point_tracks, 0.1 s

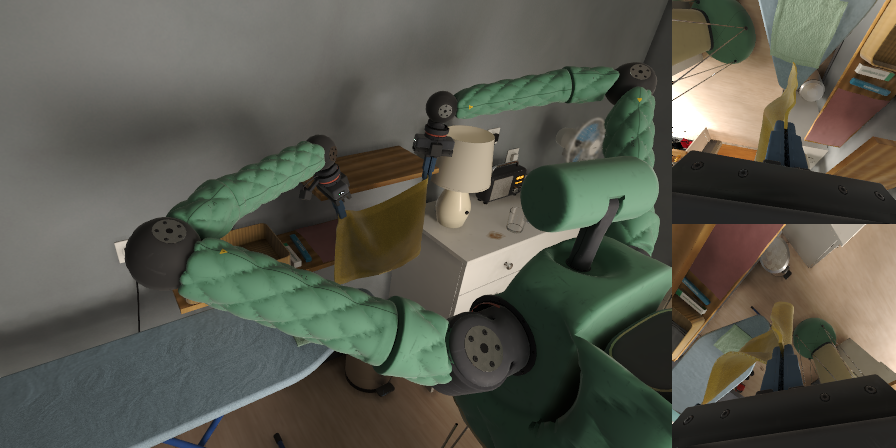R 277 -149 1317, -10 86 50, 100 8 6, 3. L 14 -31 1211, 26 71 66, -50 -48 72, 3. Base. Camera 975, 4 -85 -53
0: (434.1, 136.4, 1.257)
1: (422.1, 173.9, 1.316)
2: (429.4, 174.5, 1.317)
10: (328.3, 178.8, 1.132)
11: (338.1, 210.1, 1.219)
12: (342.2, 213.8, 1.203)
base: (0.000, 0.000, 0.000)

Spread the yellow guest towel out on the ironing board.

0: (433.7, 139.4, 1.263)
1: (421.9, 176.4, 1.323)
2: (428.4, 177.5, 1.321)
10: (327.1, 178.0, 1.131)
11: (336.0, 210.5, 1.216)
12: (339.6, 213.7, 1.201)
